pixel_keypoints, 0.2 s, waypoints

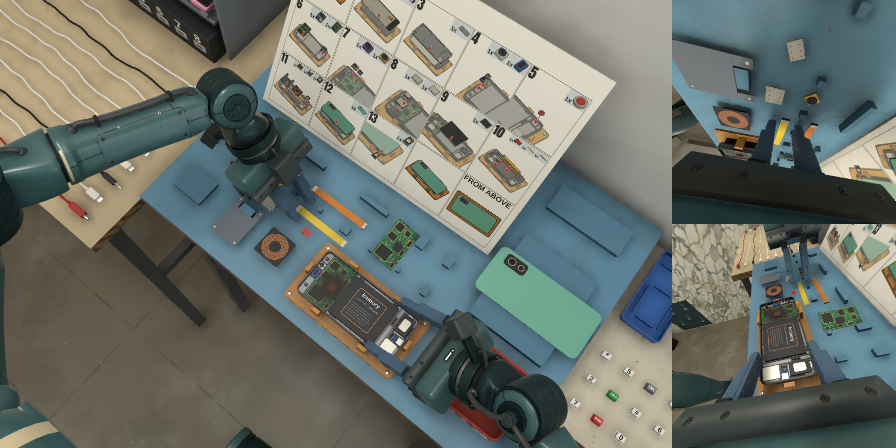R 75 136 818, -64 -29 71, 63 -72 27, 64. L -53 -28 905, 38 60 70, 63 -73 27, 23. Base. Camera 861, 1 -34 -94

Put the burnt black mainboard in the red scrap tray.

R612692481526677494565604494 L427370469473441477454473476 B500500500
